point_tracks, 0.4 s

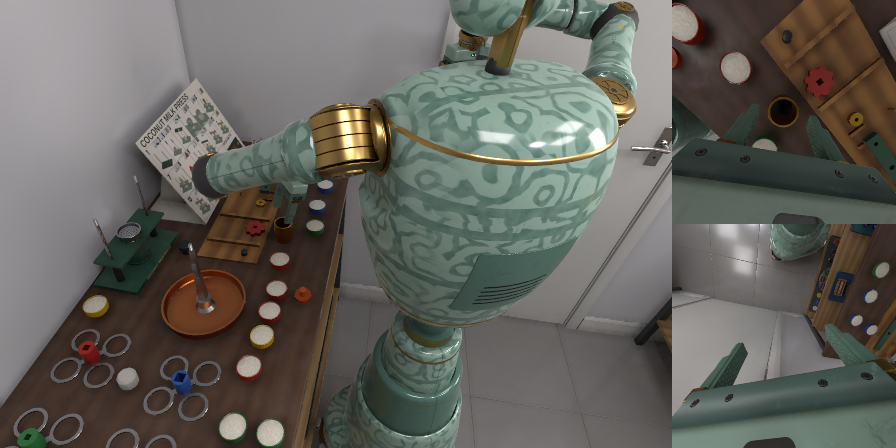R 324 -345 1138, -4 74 67, -96 16 -23, 110. L -148 -35 1210, -26 79 55, -48 -60 64, 66. Base. Camera 892, 4 -74 -67
0: (470.1, 44.7, 1.058)
1: (480.6, 89.2, 1.153)
2: (436.2, 93.4, 1.123)
10: (290.9, 173.4, 1.144)
11: (275.8, 201.5, 1.237)
12: (288.4, 219.5, 1.182)
base: (0.000, 0.000, 0.000)

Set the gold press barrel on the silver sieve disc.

0: (470.1, 44.7, 1.057)
1: (480.6, 89.2, 1.153)
2: (436.2, 93.4, 1.122)
10: (290.7, 177.8, 1.154)
11: (275.7, 205.3, 1.247)
12: (288.2, 223.4, 1.192)
